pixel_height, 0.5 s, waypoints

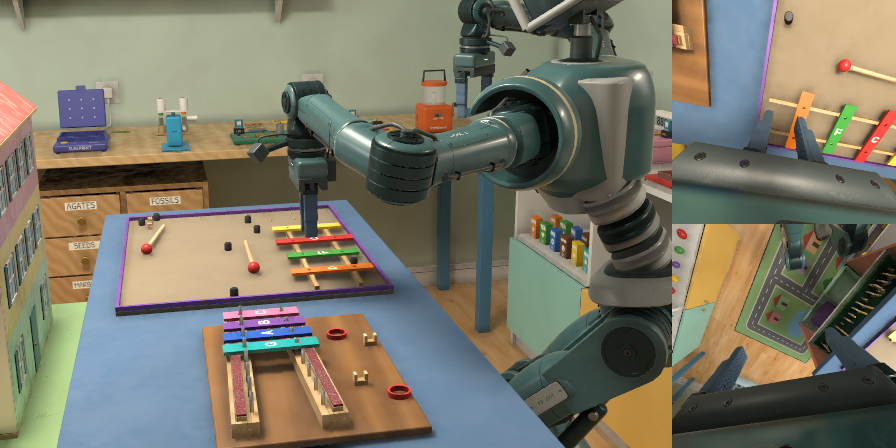R 297 277 1951, 0 100 0, -55 0 -84, 110. L -51 394 1426, 0 100 0, -19 0 98, 31. Base. Camera 505, 0 26 96, 100 2 0

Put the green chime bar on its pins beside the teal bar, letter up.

R473108228 L321213096500500500500 B500500500
